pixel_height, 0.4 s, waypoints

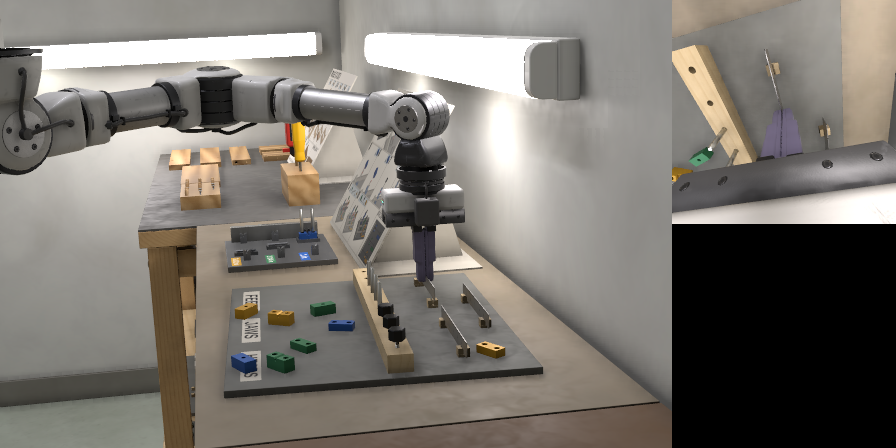R 110 360 1332, 0 100 0, 100 0 8, 0. Base. Camera 404, -1 21 98, 100 5 0

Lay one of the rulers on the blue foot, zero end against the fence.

R391235092500499500500 B500500500
